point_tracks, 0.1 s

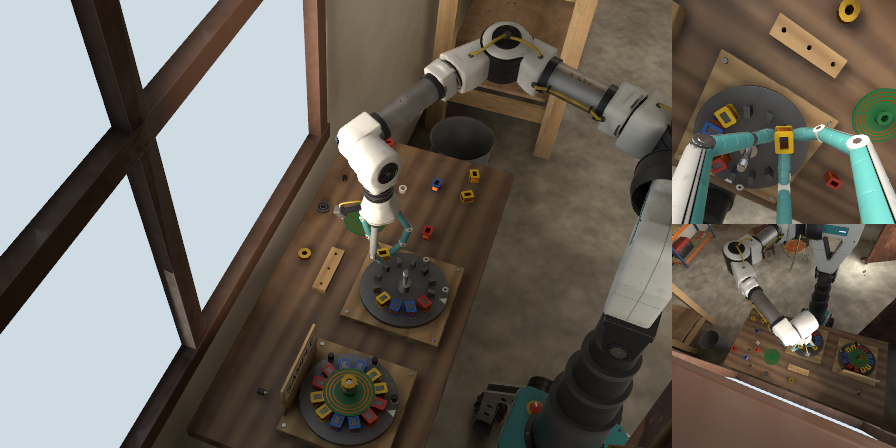R 104 64 1625, 10 62 78, 34 -76 56, 21, tips 0 -17 199, 15 8 199, -14 8 199. Base. Camera 1386, 0 -64 -77
0: (379.9, 218.0, 1.531)
1: (379.7, 259.6, 1.613)
2: (385.4, 244.9, 1.636)
3: (0.000, -0.017, 0.199)
4: (0.015, 0.008, 0.199)
5: (-0.014, 0.008, 0.199)
base: (0.000, 0.000, 0.000)

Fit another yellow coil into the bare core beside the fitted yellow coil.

0: (374.3, 240.9, 1.508)
1: (375.0, 279.3, 1.594)
2: (379.1, 269.6, 1.608)
3: (0.000, -0.009, 0.197)
4: (0.004, -0.001, 0.195)
5: (-0.004, 0.002, 0.195)
